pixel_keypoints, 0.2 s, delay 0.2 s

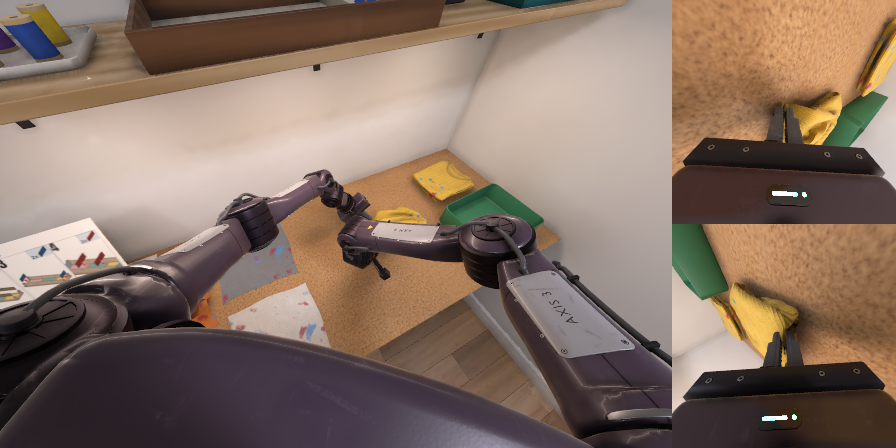R 163 61 781, 50 -9 86, -61 66 43, 6. L 124 -21 867, 65 35 67, 69 -64 -33, 3. Base. Camera 712, 0 -59 -81

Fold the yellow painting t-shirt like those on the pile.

R533534500549520497542529503 L512472502532489504530492499 B500500500
